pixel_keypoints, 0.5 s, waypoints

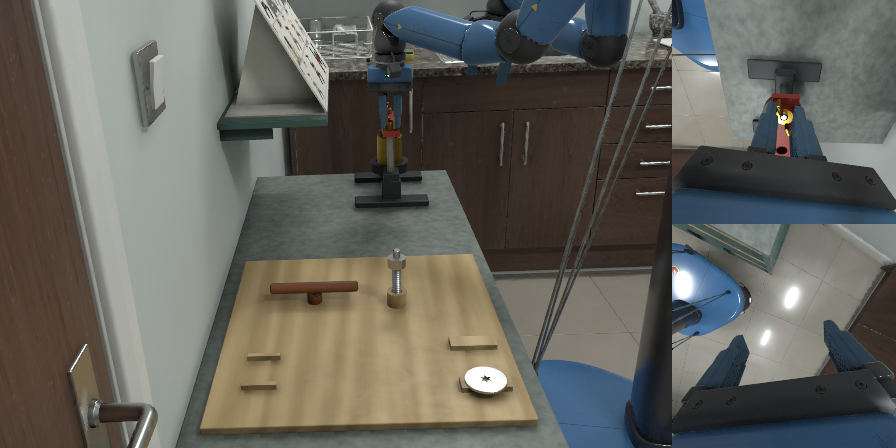R 388 -385 1764, -11 90 42, -58 -40 71, 94. L 122 -229 1524, 4 91 41, -99 -2 16, 20. Base. Camera 1408, -4 -91 -40

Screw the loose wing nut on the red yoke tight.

R658206500 L553266500539345507567348494 B500500500
